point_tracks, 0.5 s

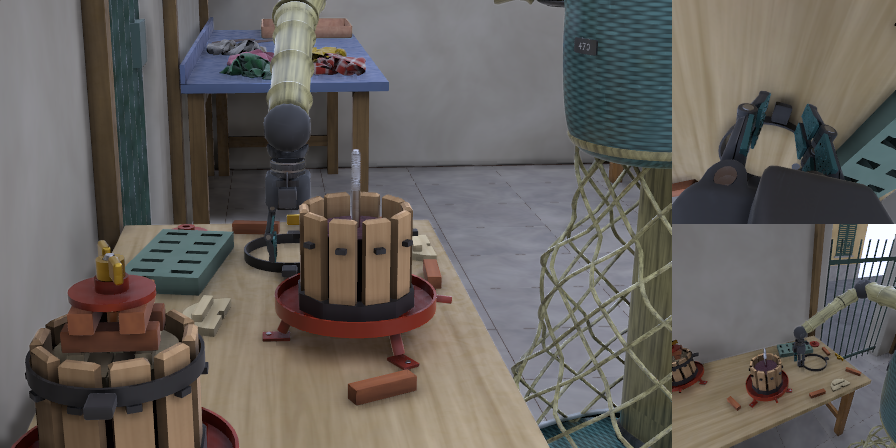R -88 48 1855, 0 96 29, -100 0 -1, 46. Base. Camera 1363, 0 -96 -29
0: (287.2, 186.2, 1.820)
1: (305.7, 248.5, 1.855)
2: (270.3, 248.5, 1.855)
base: (0.000, 0.000, 0.000)

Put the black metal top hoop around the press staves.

0: (286.7, 207.1, 1.833)
1: (305.2, 268.6, 1.867)
2: (270.0, 268.5, 1.868)
